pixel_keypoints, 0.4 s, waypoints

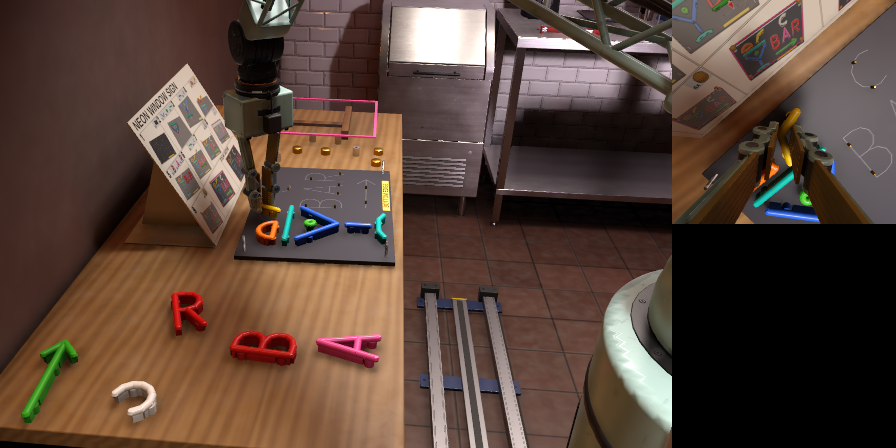R -160 -54 1410, -2 88 48, 79 -28 55, 18. Base. Camera 694, 2 -88 -48

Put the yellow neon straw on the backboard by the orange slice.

R424385501420465502432460499 B500500500
